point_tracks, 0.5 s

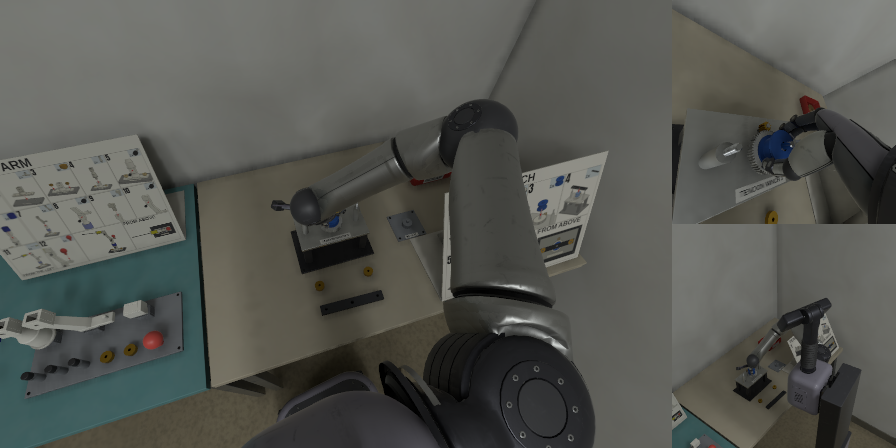R -12 -17 738, 2 52 85, 48 -75 45, 28, tips 13 16 105, 20 57 105, 5 57 105, -8 36 47. Base. Head -24 57. Camera 744, 0 -54 -84
0: (328.7, 186.0, 0.636)
1: (325.6, 223.4, 0.727)
2: (334.9, 209.1, 0.749)
3: (0.013, 0.016, 0.105)
4: (0.020, 0.057, 0.105)
5: (0.005, 0.057, 0.105)
6: (-0.008, 0.036, 0.047)
base: (0.000, 0.000, 0.000)
head: (-0.419, 1.002)

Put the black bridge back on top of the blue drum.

0: (332.8, 176.9, 0.577)
1: (325.5, 225.2, 0.658)
2: (340.3, 199.1, 0.697)
3: (0.012, 0.002, 0.105)
4: (0.019, 0.075, 0.106)
5: (0.006, 0.075, 0.105)
6: (-0.008, 0.036, 0.052)
head: (-0.419, 0.999)
